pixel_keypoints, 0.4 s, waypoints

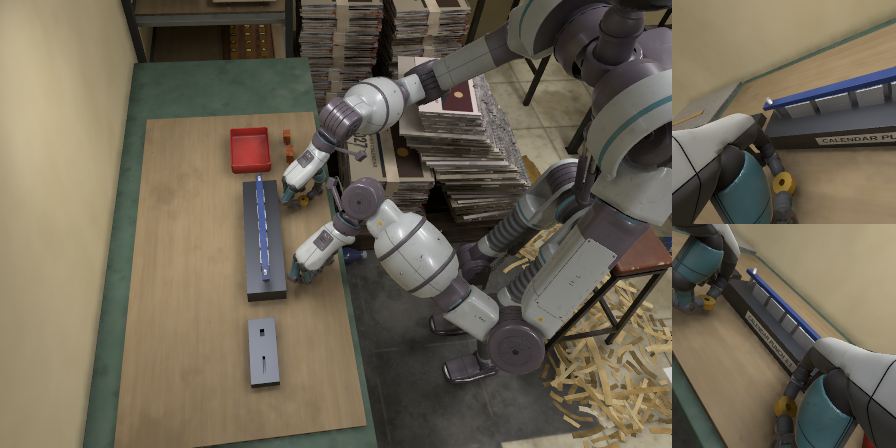R -90 -60 1422, -7 61 79, -84 39 -38, 9, tips 25 36 132, 26 78 135, 9 54 82. L -56 122 1287, -7 60 80, 74 -51 45, 10, tips 24 -35 133, 26 -78 135, 9 -54 83. Camera 1126, 6 -60 -80

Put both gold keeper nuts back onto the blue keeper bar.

R464384450467432452460436455t501508497i502491496m500502497 L475500442477544445470550448t500496498i501506498m500498496
